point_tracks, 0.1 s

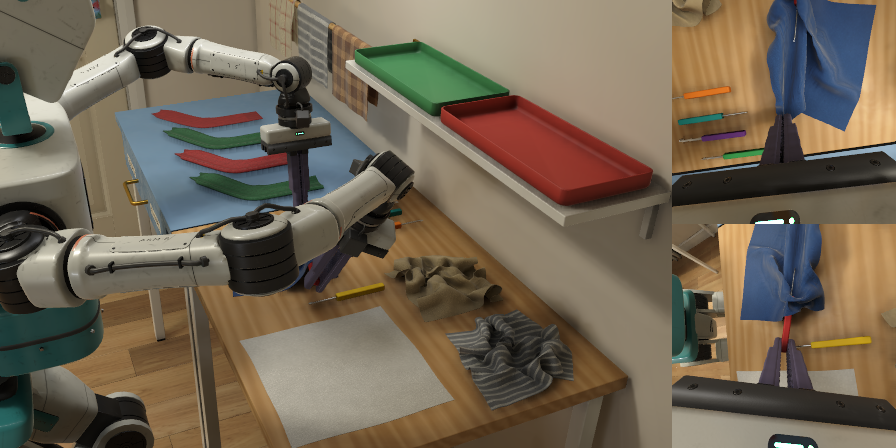R -34 97 1286, -44 65 62, 90 31 31, 10. L -70 -38 1508, 5 93 37, -92 18 -34, 2. Base. Camera 1554, 0 -87 -50
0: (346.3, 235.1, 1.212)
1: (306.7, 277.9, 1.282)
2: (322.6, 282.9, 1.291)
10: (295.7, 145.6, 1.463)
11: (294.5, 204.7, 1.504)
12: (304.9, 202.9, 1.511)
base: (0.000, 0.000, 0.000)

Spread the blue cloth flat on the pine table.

0: (346.8, 235.8, 1.210)
1: (309.7, 280.1, 1.280)
2: (320.5, 283.5, 1.286)
10: (295.8, 145.2, 1.466)
11: (294.4, 204.0, 1.508)
12: (304.9, 202.0, 1.516)
